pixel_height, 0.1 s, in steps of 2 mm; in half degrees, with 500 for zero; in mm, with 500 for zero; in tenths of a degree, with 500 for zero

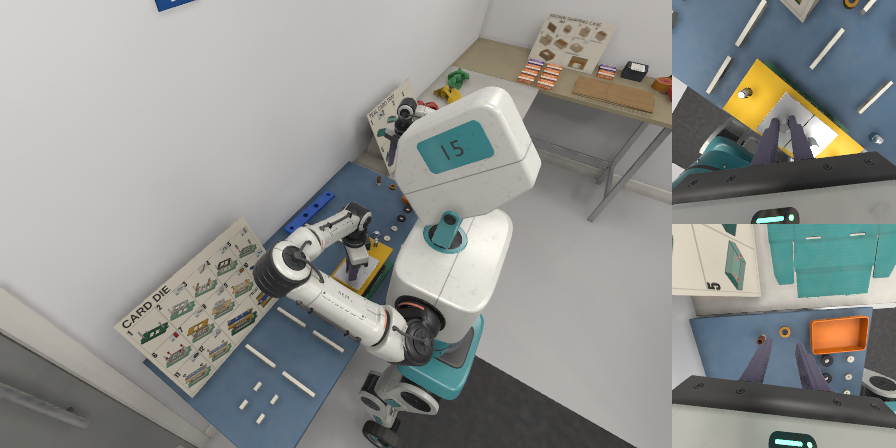R 262 894 1109, 0 100 0, 70 0 -71, 44. L 61 893 584, 0 100 0, -24 0 97, 20. Base. Camera 1896, 1 75 66, 100 -2 0

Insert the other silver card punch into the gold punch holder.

R395165501 L350273500500500500480 B500500500
